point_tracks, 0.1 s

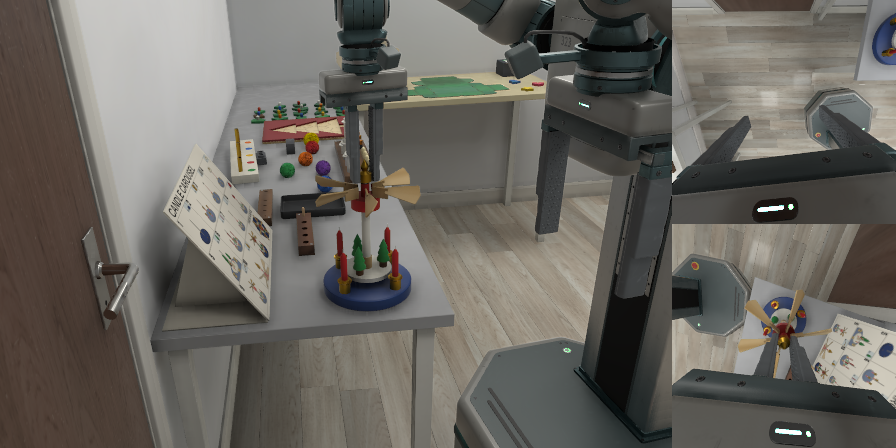R 47 -83 934, 4 91 42, -97 14 -22, 21. L 255 26 583, 4 90 42, -22 -40 89, 128. Base. Camera 541, -4 -91 -42
0: (362.4, 99.1, 0.884)
1: (375.9, 170.7, 0.938)
2: (351.7, 173.8, 0.929)
10: (601.8, 134.9, 0.533)
11: (544.2, 219.8, 0.649)
12: (633.5, 284.8, 0.518)
base: (0.000, 0.000, 0.000)

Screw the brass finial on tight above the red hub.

0: (362.5, 99.7, 0.884)
1: (378.9, 170.9, 0.939)
2: (348.9, 174.8, 0.928)
10: (601.6, 135.1, 0.533)
11: (544.0, 220.1, 0.649)
12: (633.3, 285.1, 0.518)
